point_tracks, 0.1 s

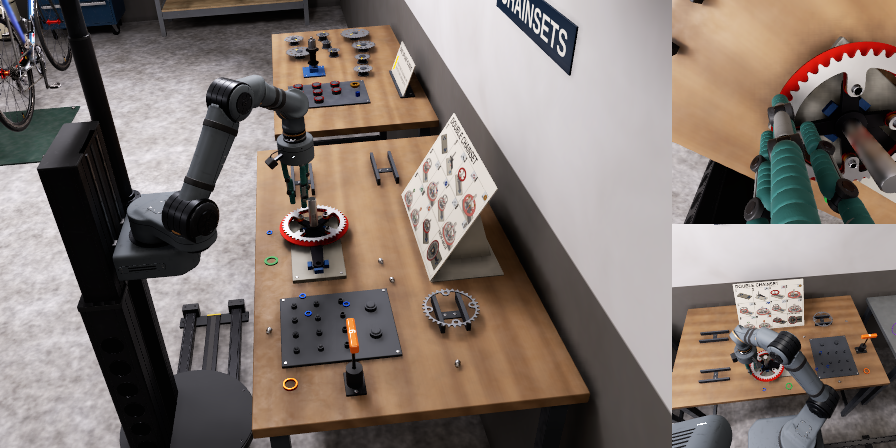R -102 -72 1878, 5 82 57, 100 1 -10, 32. Base. Camera 1070, -5 -82 -57
0: (296.2, 162.3, 1.809)
1: (290.9, 198.3, 1.880)
2: (308.6, 198.3, 1.875)
base: (0.000, 0.000, 0.000)

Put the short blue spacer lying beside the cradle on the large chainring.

hold
